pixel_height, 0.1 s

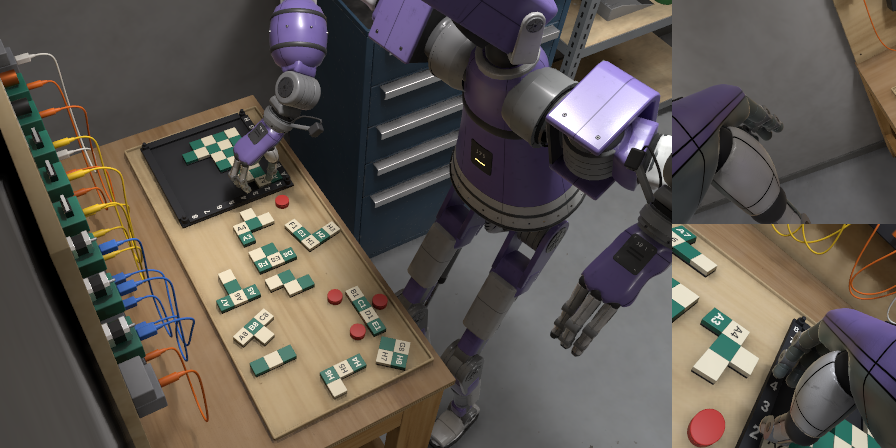R -139 1197 1092, -2 100 0, -87 -2 -50, 38, tips 15 20 125, 24 73 126, 7 73 126, -10 40 66. L 347 826 538, 0 100 0, 76 0 65, 96, tips 15 12 123, 21 -106 124, 4 -106 125, -13 -107 122. Base. Camera 1260, 2 77 63, 100 -2 0

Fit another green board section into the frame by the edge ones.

R267199066500501500496t500504499i500497499m500497499r500500500 L589308433 B500500500
